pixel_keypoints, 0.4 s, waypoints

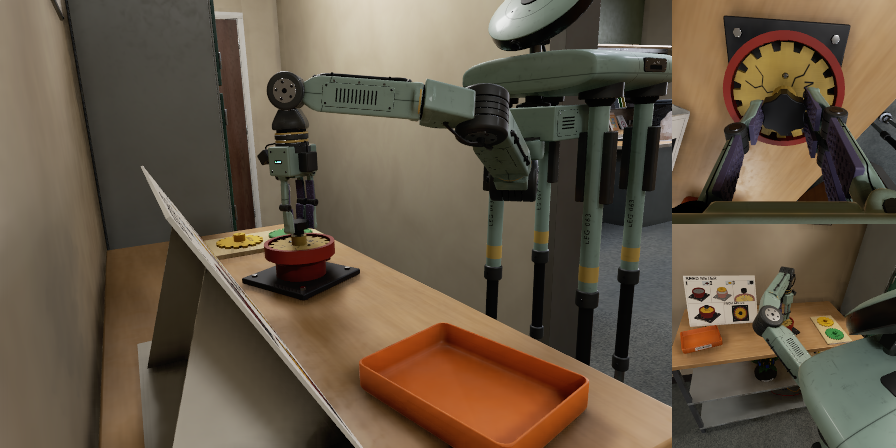R -75 -5 907, 5 97 22, 59 -21 78, 39. Camera 317, -5 -97 -22

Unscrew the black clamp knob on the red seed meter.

R457403500448500494473489505
